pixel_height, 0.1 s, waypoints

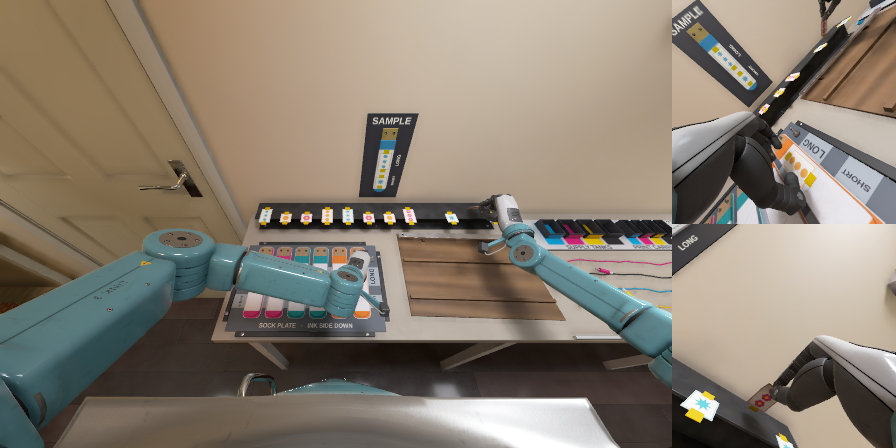R 459 497 493, 1 64 77, 13 -76 64, 0, tips 15 38 124, 17 50 125, 6 44 66. L 68 582 298, 7 99 15, -26 16 -95, 26, tips 17 -18 107, 16 -74 108, 6 -43 74. Base. Head 0 50. Camera 627, 0 77 64, 100 0 0

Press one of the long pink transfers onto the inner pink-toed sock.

R482205130500500500500t501504499i500499499m500500500 L359276041493483503495t500497499i500502499m500500500 B500500500 E495495
